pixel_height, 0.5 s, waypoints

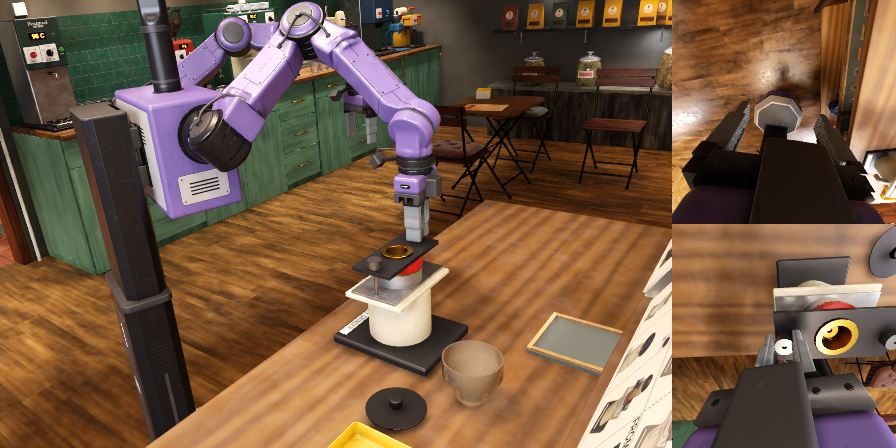R 122 431 987, 0 100 0, -51 0 -86, 24. L 43 380 1589, 0 100 0, 52 0 -85, 94. Base. Camera 633, -3 38 93, 100 8 0

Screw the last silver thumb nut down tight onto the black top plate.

R417230202500637500476 L361135254 B500500500
